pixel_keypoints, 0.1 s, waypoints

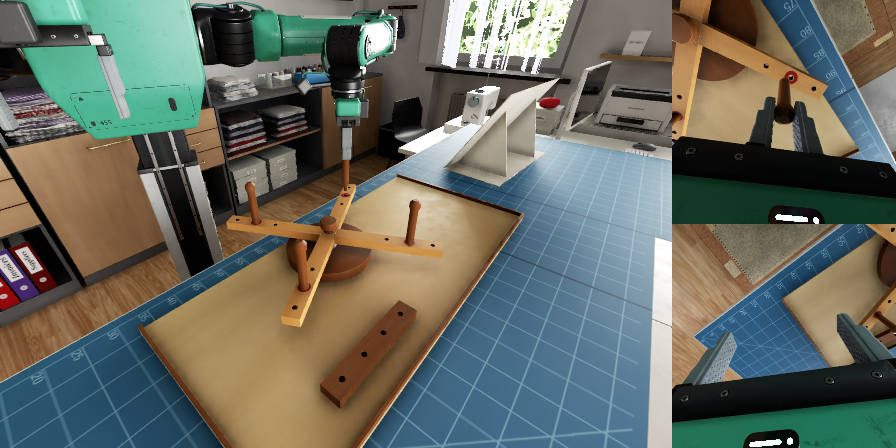R -338 -140 391, 1 84 55, 91 -23 34, 110. L 23 -165 709, 1 83 55, -4 -55 83, 20. Base. Camera 440, 0 -84 -55

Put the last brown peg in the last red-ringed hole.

R178158499167342499291327499 L510307514508385509508393517 B500501500
